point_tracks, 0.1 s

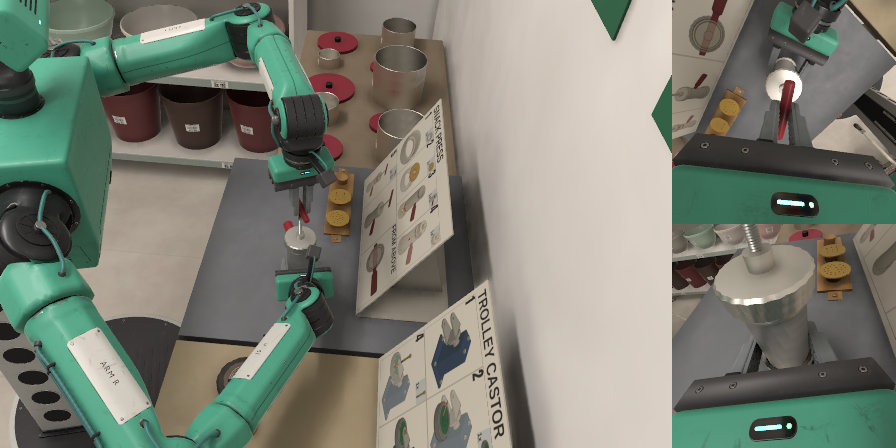R -77 83 1238, -14 -37 92, 99 -6 13, 54. L -68 -32 1114, -5 70 71, -94 21 -28, 12. Camera 979, 4 -70 -71
0: (304.2, 288.8, 1.128)
1: (281.8, 263.2, 1.234)
2: (316.2, 260.9, 1.243)
10: (300.3, 157.3, 1.029)
11: (291.8, 207.8, 1.110)
12: (307.8, 204.4, 1.119)

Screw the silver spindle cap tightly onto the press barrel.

0: (304.2, 290.1, 1.131)
1: (284.1, 264.3, 1.237)
2: (313.8, 262.3, 1.245)
10: (300.5, 160.5, 1.033)
11: (295.0, 209.9, 1.116)
12: (304.9, 207.8, 1.122)
